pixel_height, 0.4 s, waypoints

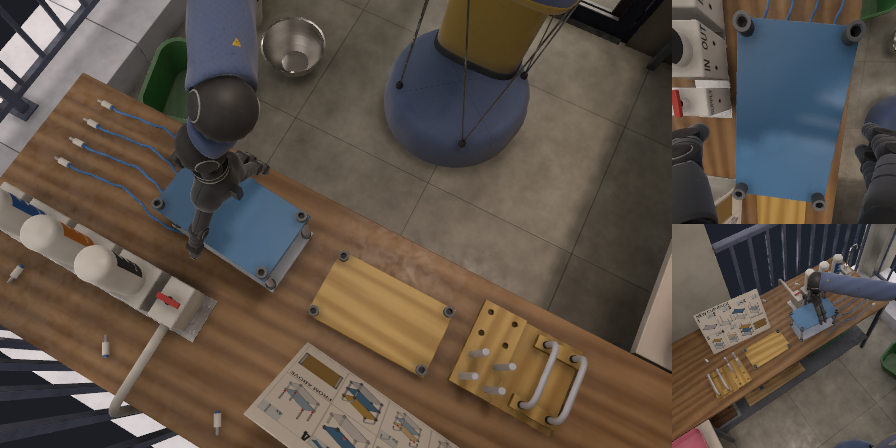R -212 926 307, -6 100 -3, 51 6 86, 152, tips 0 -106 168, 15 106 168, -15 105 169. Base. Camera 1112, 0 96 28, 100 0 0

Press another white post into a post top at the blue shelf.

R240208221498491506500t500499499i500500500m500501500 B500500500
